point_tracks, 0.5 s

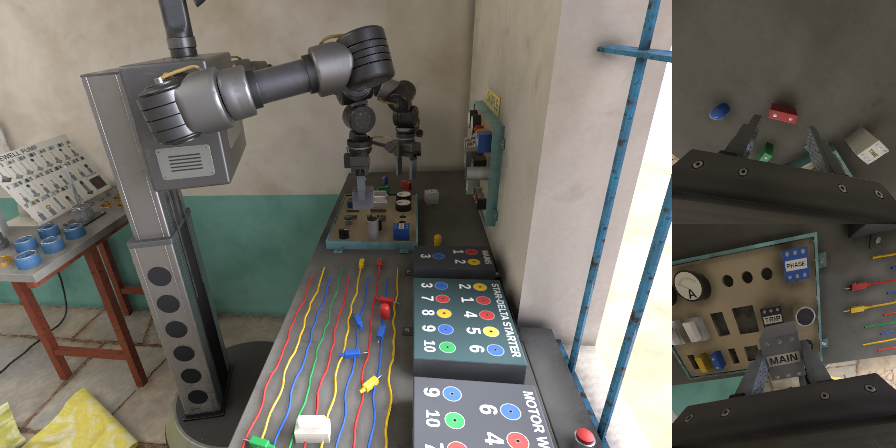R 74 -88 1139, 7 90 43, -11 43 -89, 43. L 255 -183 1480, 7 91 41, 54 31 -78, 62. Base. Camera 555, -8 -90 -43
0: (359.4, 149.9, 1.088)
1: (362.0, 187.6, 1.167)
2: (360.9, 195.8, 1.111)
10: (404.7, 140.4, 1.430)
11: (412.4, 175.4, 1.448)
12: (397.3, 170.6, 1.512)
base: (0.000, 0.000, 0.000)

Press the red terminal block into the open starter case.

0: (373.2, 161.5, 1.175)
1: (375.5, 196.4, 1.250)
2: (374.1, 203.1, 1.204)
10: (405.1, 142.7, 1.436)
11: (412.7, 177.5, 1.455)
12: (398.0, 172.2, 1.520)
